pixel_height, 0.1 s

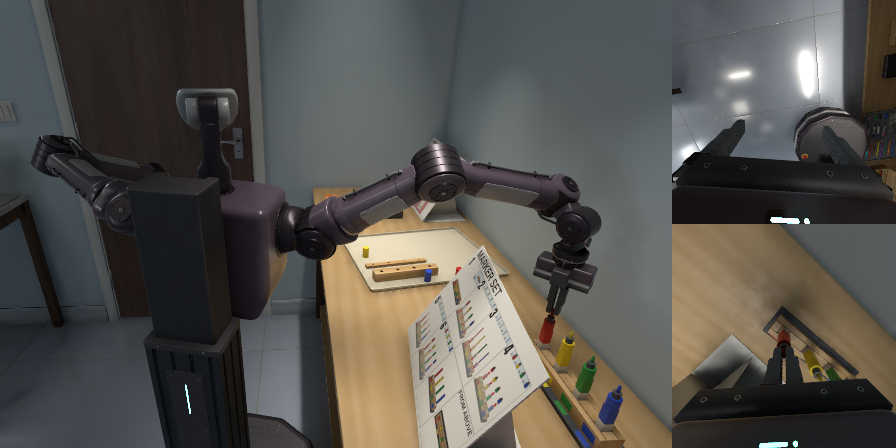R 509 551 781, 0 100 0, 75 0 -66, 5. L -574 703 1275, 0 100 0, 99 0 -17, 110. Base. Camera 706, 1 41 91, 100 -2 0

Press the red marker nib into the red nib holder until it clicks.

R552309150500500500495 L165252003
